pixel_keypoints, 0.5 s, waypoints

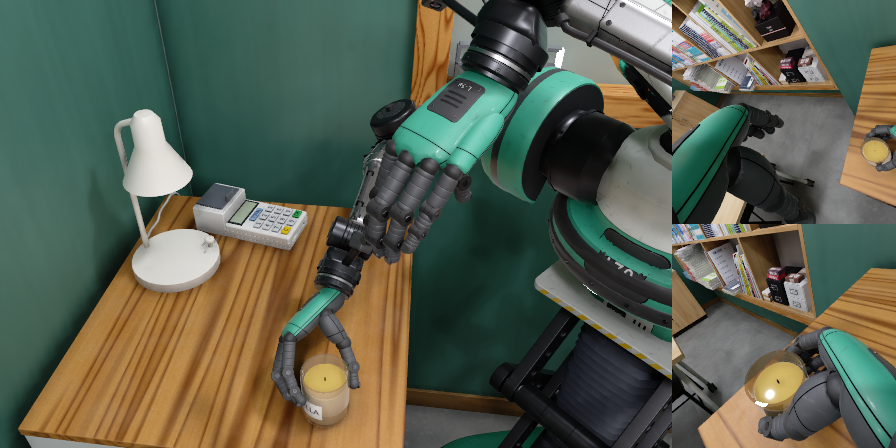R -17 223 790, 27 94 -21, -94 21 -27, 62, tips 15 4 125, 21 81 125, 4 82 126, -12 81 122, -28 83 110. L 80 -10 553, 1 79 61, 79 -37 48, 96, tips 15 12 123, 21 -106 124, 4 -106 125, -13 -107 122, -28 -104 102. Camera 707, -1 -79 -61

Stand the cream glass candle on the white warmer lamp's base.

R464611496508730492465749499t502539493i499481497m500489497r500494499l500494500 L595309500
